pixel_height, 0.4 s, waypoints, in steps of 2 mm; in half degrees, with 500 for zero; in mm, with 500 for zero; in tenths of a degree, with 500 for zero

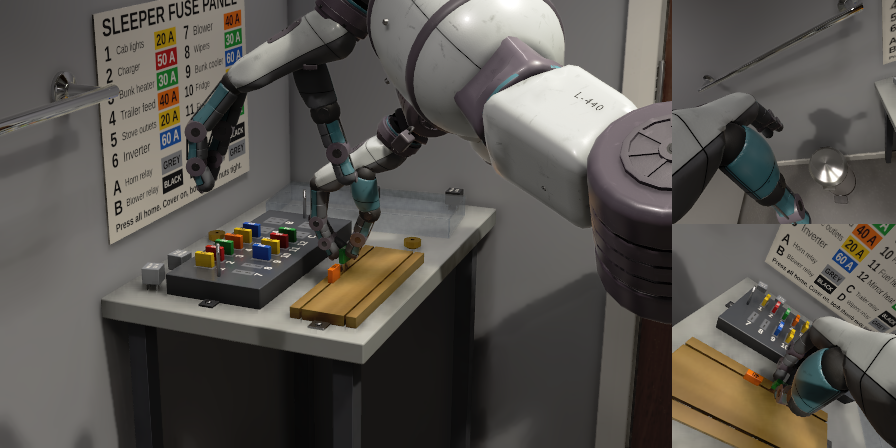R 11 535 1520, 0 100 0, -92 0 40, 3, tips 22 48 152, 33 71 154, 8 70 153. L -63 308 1112, 0 100 0, 100 0 1, 119, tips 21 13 152, 30 -130 154, 6 -130 154. Base. Camera 1408, 0 31 95, 100 1 0

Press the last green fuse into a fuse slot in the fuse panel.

R322219457500484501497t502519492i499491497m499491495 L275169550500500500500 B500500500
